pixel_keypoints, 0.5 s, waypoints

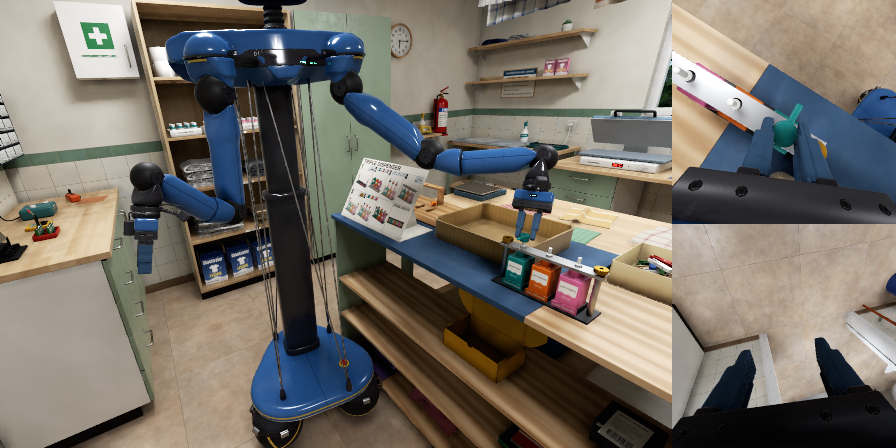R -486 105 832, -8 99 7, 53 11 -84, 69. L 533 30 923, -24 97 -4, -80 -17 58, 26. Base. Camera 555, -5 -93 -36

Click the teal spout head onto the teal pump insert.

R310490499 L695461506682521498690523514 B500500500
